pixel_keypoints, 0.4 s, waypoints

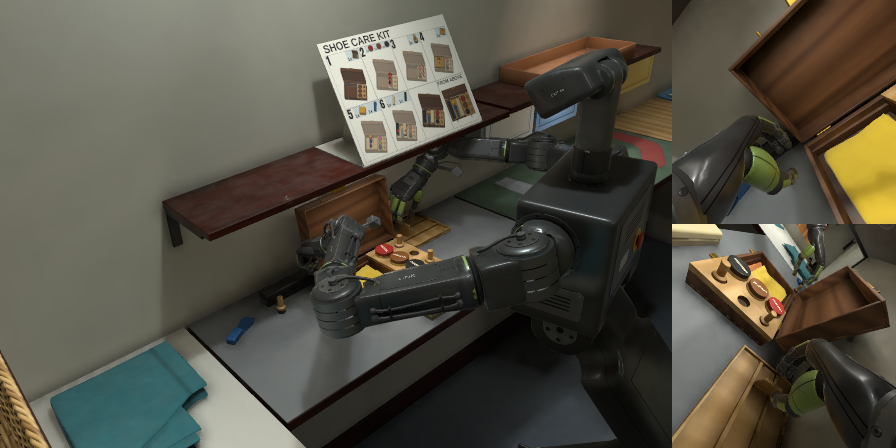R 200 -19 1768, -9 82 56, -76 31 -57, 28, tips 15 25 125, 23 69 125, 6 69 125, -10 41 66, -21 39 59. L -41 121 1499, -5 80 59, 64 48 -60, 30, tips 15 -24 124, 24 -69 125, 6 -69 125, -10 -40 66, -21 -39 60. Base. Camera 913, -6 -87 -48

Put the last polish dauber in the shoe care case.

R574436500572486499562491501t500500500i500500500m500500500r500500500l500500500 L438540495449608488435591493t500500500i500500500m500500500r500500499l500500500
